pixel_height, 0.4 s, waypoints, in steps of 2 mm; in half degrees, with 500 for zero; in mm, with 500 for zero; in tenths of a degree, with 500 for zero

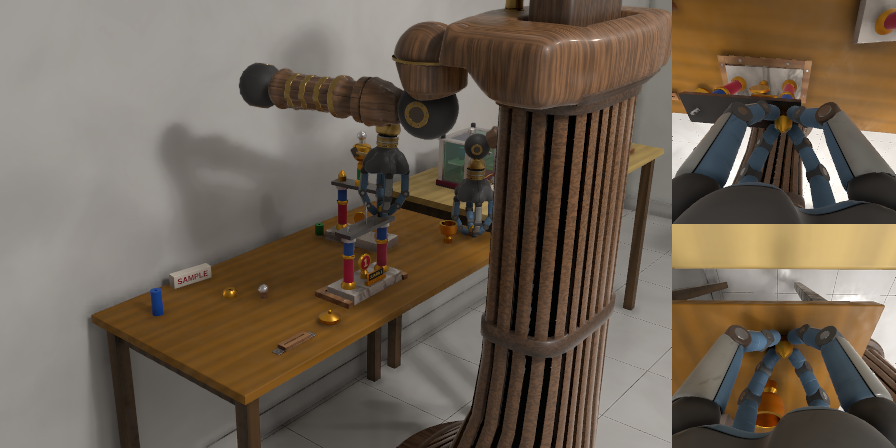R 442 974 2483, 0 100 0, 7 0 -100, 24, tips 0 -21 179, 21 0 179, -1 22 179, -22 0 179. L 125 777 2145, -6 100 -7, -12 6 99, 22, tips 0 20 180, 22 0 179, 0 -22 179, -21 -1 178. Base. Camera 1713, 0 36 93, 100 1 0

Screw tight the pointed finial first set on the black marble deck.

R472229369500500500485t500504498i495500498m501495498r505500498 L381208468495573495486t500501500i501500500m501500500r500500499 B500500500
